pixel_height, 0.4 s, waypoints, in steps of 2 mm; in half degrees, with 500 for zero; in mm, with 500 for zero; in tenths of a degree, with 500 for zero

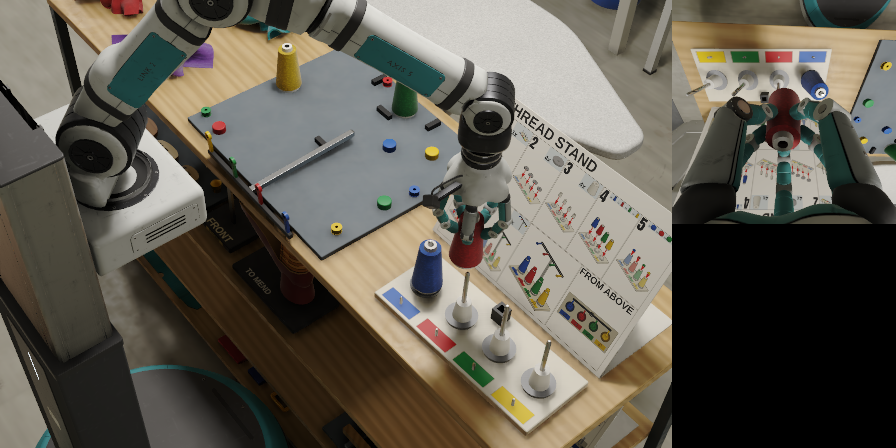R 208 1177 1072, -1 100 1, 25 0 97, 35, tips 0 -26 147, 24 -8 146, 14 20 146, -15 21 147, -24 -8 147. Base. Camera 2259, 0 74 67, 100 0 0

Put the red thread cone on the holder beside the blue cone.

R474232537499501500486t500513494i484506492m489485491r509481490l520506490 B500499500
